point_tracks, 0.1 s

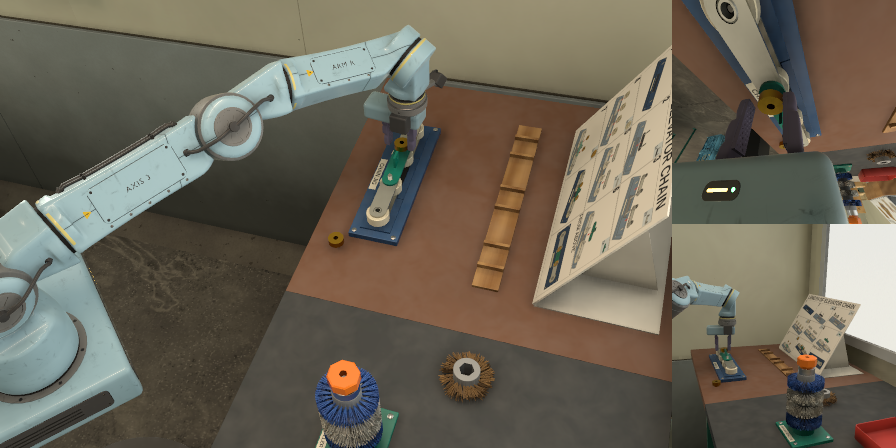R 133 -148 1422, 10 65 75, 89 29 -37, 34. Base. Camera 1056, -10 -65 -75
0: (406.0, 90.7, 1.332)
1: (394.4, 138.4, 1.432)
2: (421.8, 145.8, 1.412)
base: (0.000, 0.000, 0.000)

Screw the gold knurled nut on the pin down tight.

0: (406.0, 90.6, 1.332)
1: (402.8, 140.6, 1.426)
2: (413.1, 143.4, 1.418)
